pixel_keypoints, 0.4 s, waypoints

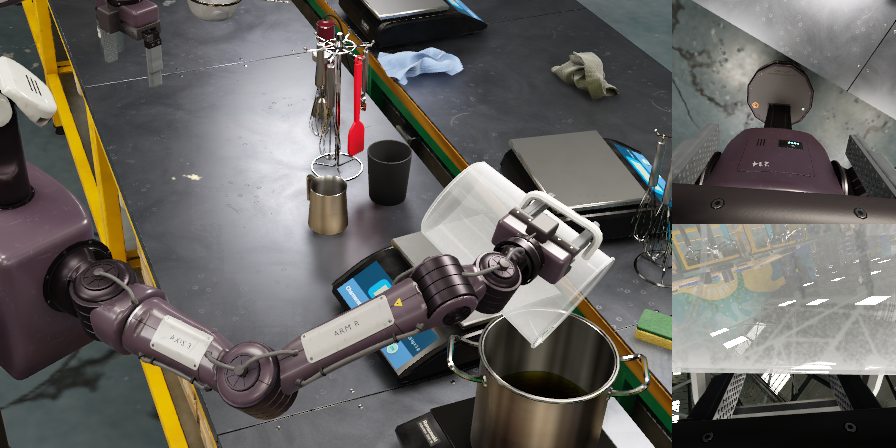R 342 -11 1566, 64 -43 63, -75 -54 39, 68. L -333 -258 1744, -2 81 59, 71 43 -57, 110. Camera 1429, 2 -81 -59

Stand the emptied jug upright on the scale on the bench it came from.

R667529511738496508685454513 L290162500321285500274244500
